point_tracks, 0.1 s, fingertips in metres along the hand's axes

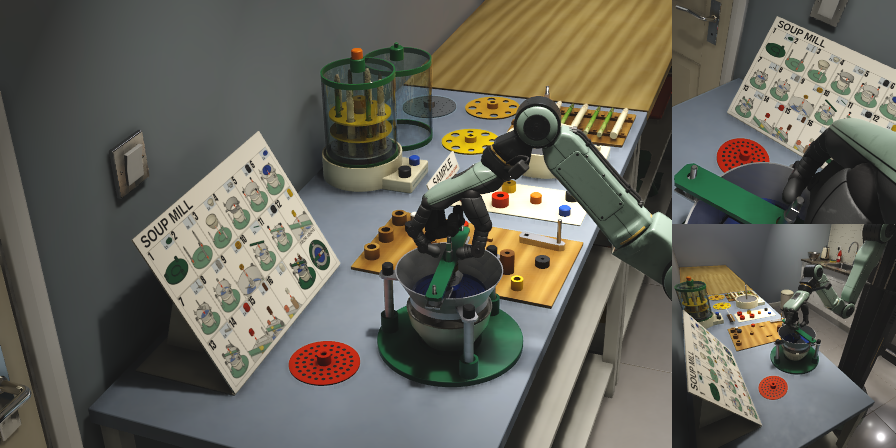R 180 55 1690, -4 96 26, -95 -11 28, 13, tips 22 33 129, 24 76 131, 8 53 77, -14 51 68. Base. Camera 1059, -6 -87 -49
0: (451.1, 184.7, 1.658)
1: (456.4, 258.2, 1.685)
2: (436.2, 255.8, 1.695)
3 thumb: (0.022, 0.033, 0.129)
4 index: (0.024, 0.076, 0.131)
5 middle: (0.008, 0.053, 0.077)
6 ring: (-0.014, 0.051, 0.068)
base: (0.000, 0.000, 0.000)

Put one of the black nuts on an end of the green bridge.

0: (451.9, 166.5, 1.645)
1: (460.6, 241.3, 1.671)
2: (433.6, 238.2, 1.683)
3 thumb: (0.022, 0.025, 0.129)
4 index: (0.023, 0.086, 0.130)
5 middle: (0.008, 0.054, 0.084)
6 ring: (-0.014, 0.048, 0.076)
